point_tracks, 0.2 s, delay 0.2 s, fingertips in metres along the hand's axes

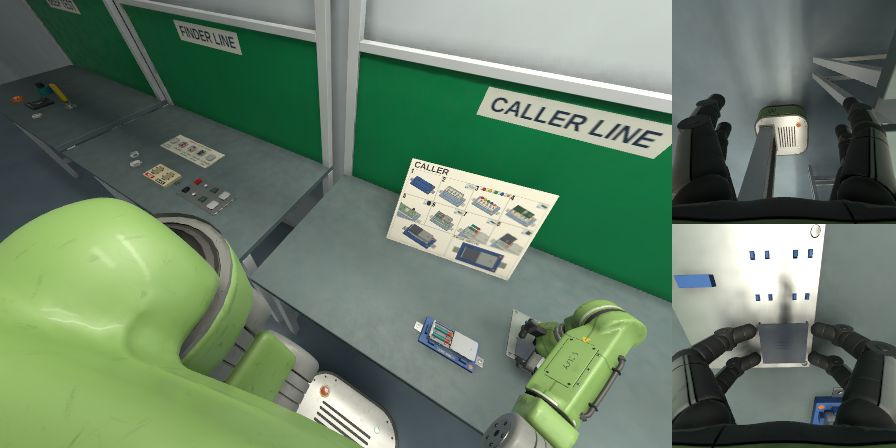R 526 353 664, 0 62 78, -53 67 -53, 56, tips 18 -36 136, 18 36 136, -18 35 136, -18 -36 136. L -493 204 674, 0 63 78, 61 -62 50, 126, tips 18 74 147, 18 -74 147, -18 -74 147, -18 74 147. Base. Camera 750, 0 -62 -78
0: (557.1, 340.5, 0.570)
1: (527.1, 338.2, 0.684)
2: (524.1, 364.2, 0.644)
3 thumb: (0.018, -0.036, 0.136)
4 index: (0.018, 0.036, 0.136)
5 middle: (-0.018, 0.035, 0.136)
6 ring: (-0.018, -0.036, 0.136)
10: (130.7, 276.3, 0.580)
11: (183.2, 276.7, 0.710)
12: (132.3, 316.9, 0.637)
13 thumb: (0.018, 0.074, 0.147)
14 index: (0.018, -0.074, 0.147)
15 middle: (-0.018, -0.074, 0.147)
16 ring: (-0.018, 0.074, 0.147)
base: (0.000, 0.000, 0.000)

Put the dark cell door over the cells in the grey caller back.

0: (556.9, 340.6, 0.570)
1: (526.7, 339.8, 0.681)
2: (524.1, 362.4, 0.647)
3 thumb: (0.018, -0.031, 0.131)
4 index: (0.018, 0.031, 0.131)
5 middle: (-0.018, 0.030, 0.131)
6 ring: (-0.018, -0.032, 0.131)
10: (130.6, 276.4, 0.580)
11: (183.1, 276.7, 0.710)
12: (132.4, 316.9, 0.638)
